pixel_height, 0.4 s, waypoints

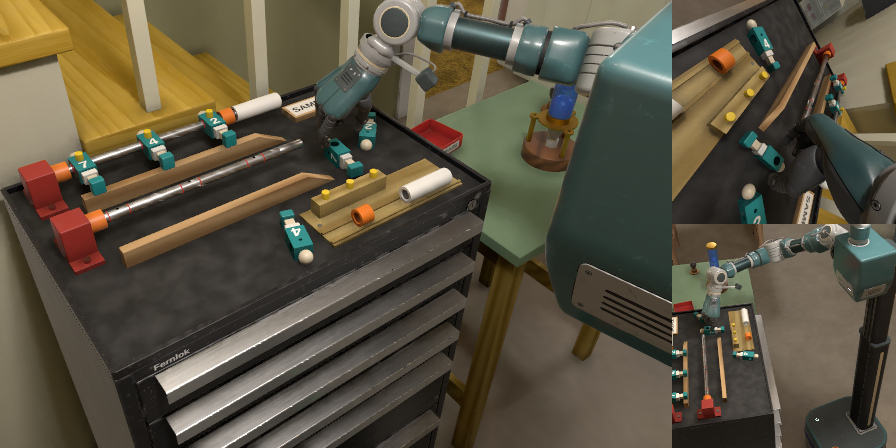R 25 594 957, -2 94 35, -83 18 -52, 32, tips 15 14 124, 15 79 126, 6 44 74, -10 40 66, -21 39 59. Base. Camera 651, 2 64 77, 100 -2 0

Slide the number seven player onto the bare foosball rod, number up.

R340135053500499500499t500500500i500500500m500500500r500500500l500500500 B500500500
